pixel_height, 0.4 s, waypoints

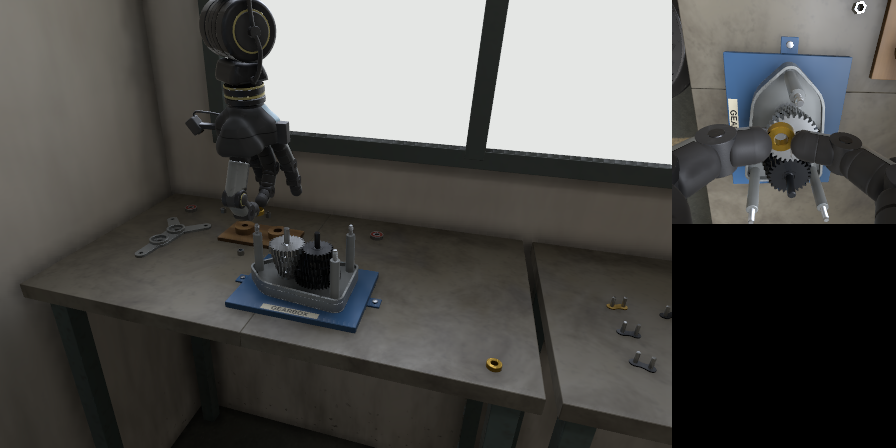R -128 303 693, 2 100 7, 29 -7 95, 13, tips 0 -21 158, 30 98 176, 0 15 160, -30 99 175. Camera 463, 0 43 90, 100 -1 0

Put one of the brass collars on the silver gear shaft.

R285207160498500500487t500503498i500500500m500493497r500500500
